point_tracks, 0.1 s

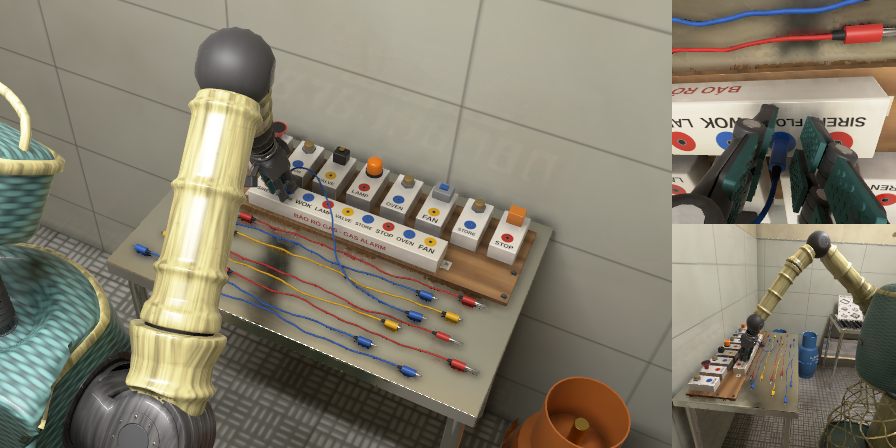R -123 -86 1825, 21 49 85, -69 -54 48, 23. Base. Camera 2198, 4 -69 -72
0: (266.3, 155.8, 1.724)
1: (287.3, 190.0, 1.815)
2: (275.0, 180.3, 1.836)
base: (0.000, 0.000, 0.000)

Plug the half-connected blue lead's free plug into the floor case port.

0: (265.2, 154.3, 1.719)
1: (286.4, 188.8, 1.810)
2: (274.0, 179.0, 1.831)
